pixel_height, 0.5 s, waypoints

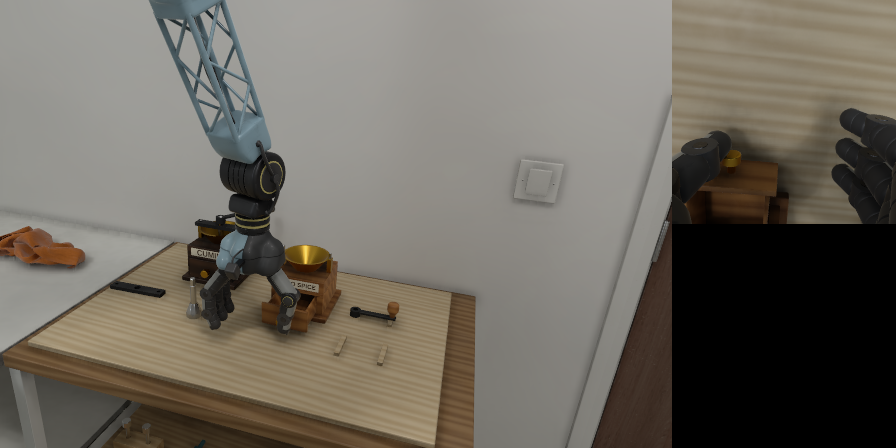R -125 496 789, 0 100 0, -97 0 25, 100, tips 0 -63 176, 30 60 178, 0 61 178, -30 61 178. Camera 550, 2 36 93, 100 -6 0

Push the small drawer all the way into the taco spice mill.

R256304054500501500499t500500500i500500500m500500500r500500500
